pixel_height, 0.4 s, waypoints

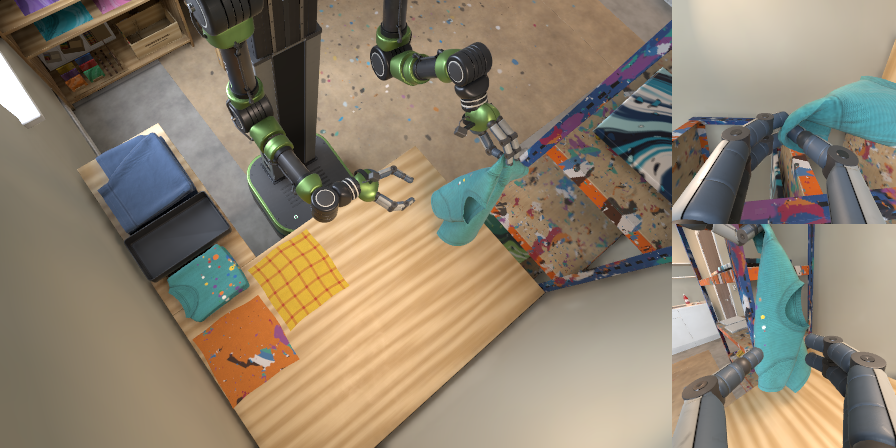R 269 1018 416, 99 10 -7, -7 0 -100, 45, tips 0 -32 145, 12 31 147, -12 31 146. L 470 840 434, 57 14 -81, -9 99 12, 0, tips 0 9 146, 12 -3 148, -12 -1 147. Base. Camera 1399, 7 95 30, 100 -7 0

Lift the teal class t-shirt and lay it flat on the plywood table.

R407189381500500500499t500499500i500499500m500500500 L509156560500500500500t500472484i500524487m500520489 B500500500
